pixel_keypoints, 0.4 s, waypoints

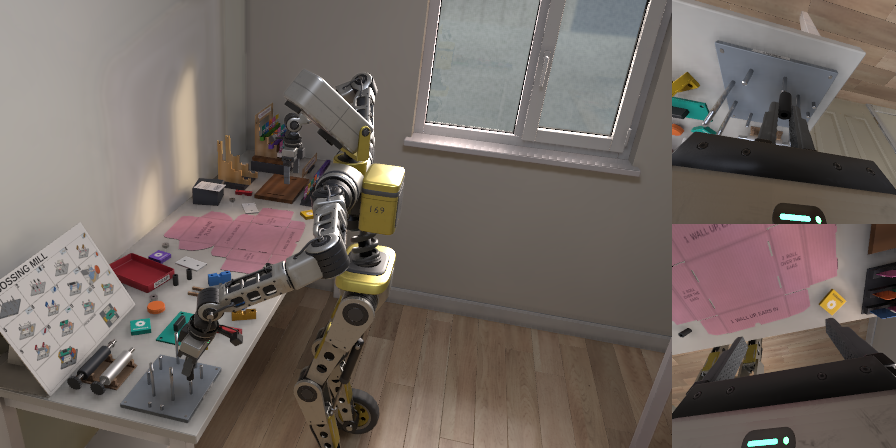R -171 -186 2265, -6 90 44, 22 -42 88, 110. L -359 351 1447, -35 81 47, -24 41 -88, 16. Base. Camera 1072, 6 -90 -44

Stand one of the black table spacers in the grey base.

L365662506351720507356709502 B500500500
